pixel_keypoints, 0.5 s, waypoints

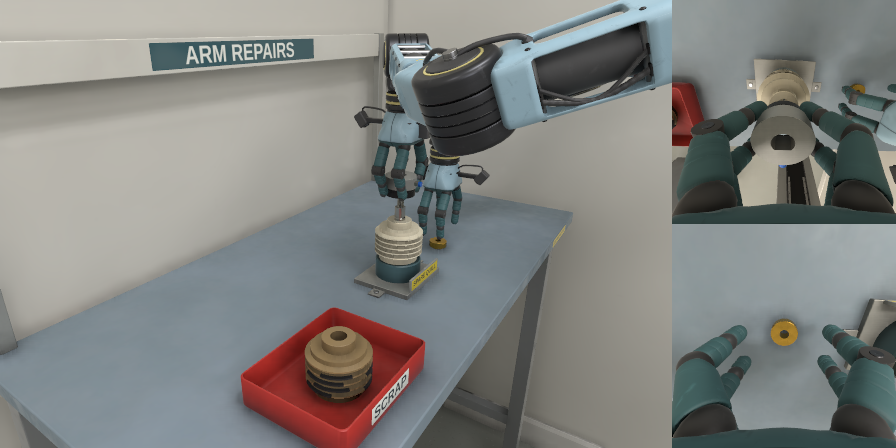R 220 -2 1029, 1 93 37, -51 32 -79, 74, tips 19 -44 131, 19 46 131, -19 46 131, -19 -45 131. L 113 -66 857, 1 93 37, 55 -31 77, 31, tips 19 23 130, 19 -24 131, -19 -26 131, -19 25 131. Base. Camera 438, -1 -93 -37

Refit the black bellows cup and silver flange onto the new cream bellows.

R605442513605514498596528528t500518500i500480500m500480500r500518500 L564376517566469510557478524t500491498i502516495m502518495r502483495 B500500500
